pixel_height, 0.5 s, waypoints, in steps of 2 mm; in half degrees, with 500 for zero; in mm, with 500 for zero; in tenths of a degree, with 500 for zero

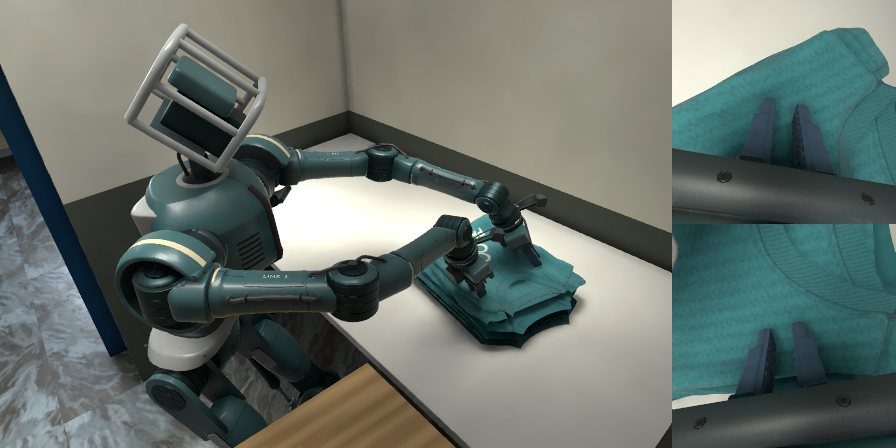R 262 755 870, 34 92 18, 46 1 -89, 17. L 428 756 970, 55 83 -8, -16 1 -99, 17. Base. Camera 1640, -5 53 84, 100 9 0

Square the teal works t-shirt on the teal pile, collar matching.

R477288442500500500500 L535258441500500500500 B500500500
